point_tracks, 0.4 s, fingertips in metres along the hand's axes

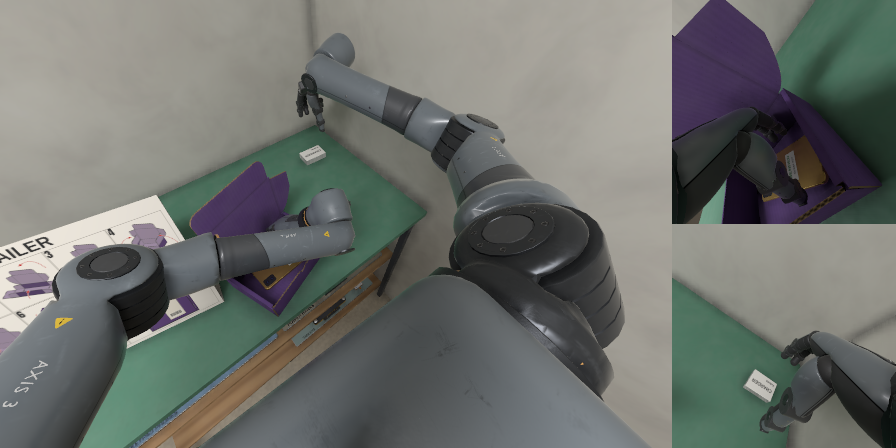R -73 -322 754, 1 58 81, -57 -66 48, 87, tips 17 -5 124, 28 98 125, 6 99 124, -13 40 66. L -123 62 678, -17 76 63, 87 42 -28, 83, tips 17 2 125, 28 -98 126, 6 -98 125, -13 -40 66. Base. Head -35 55. Camera 635, 0 -57 -82
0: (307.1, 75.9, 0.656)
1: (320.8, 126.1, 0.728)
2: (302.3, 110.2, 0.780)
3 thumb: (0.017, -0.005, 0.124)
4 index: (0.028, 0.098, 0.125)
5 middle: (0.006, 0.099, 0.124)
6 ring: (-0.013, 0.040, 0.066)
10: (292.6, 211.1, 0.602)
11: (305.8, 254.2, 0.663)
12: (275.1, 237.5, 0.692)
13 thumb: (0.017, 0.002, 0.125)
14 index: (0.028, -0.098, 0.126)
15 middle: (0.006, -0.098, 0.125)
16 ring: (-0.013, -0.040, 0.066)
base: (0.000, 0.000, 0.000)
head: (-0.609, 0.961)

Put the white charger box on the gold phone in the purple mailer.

0: (307.1, 75.9, 0.656)
1: (320.8, 126.1, 0.727)
2: (302.3, 110.2, 0.779)
10: (291.0, 201.8, 0.562)
11: (303.5, 246.5, 0.628)
12: (276.0, 230.2, 0.655)
13 thumb: (0.017, -0.002, 0.125)
14 index: (0.028, -0.095, 0.125)
15 middle: (0.006, -0.094, 0.124)
16 ring: (-0.013, -0.040, 0.065)
